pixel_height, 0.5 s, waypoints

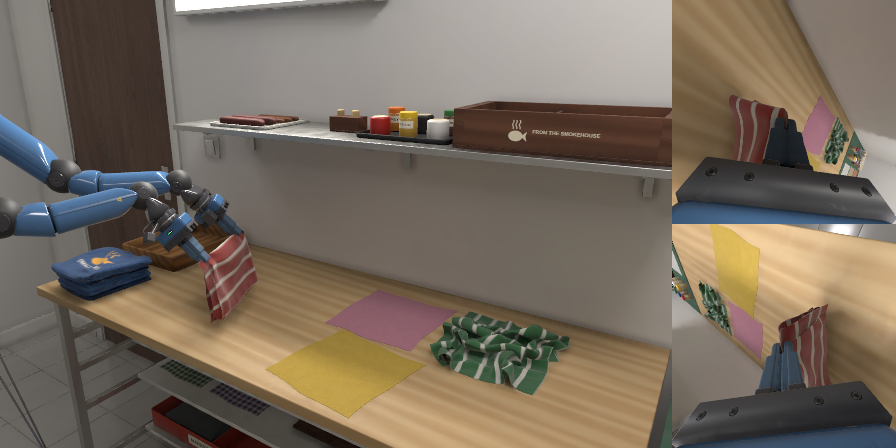R -362 517 1350, 64 77 -4, -75 64 15, 4. L -314 518 1573, 66 73 16, 75 -64 -17, 4. Base. Camera 724, -1 30 95, 100 2 0

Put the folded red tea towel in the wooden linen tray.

R200256210500500499496 L233230209500500499496 B429560452
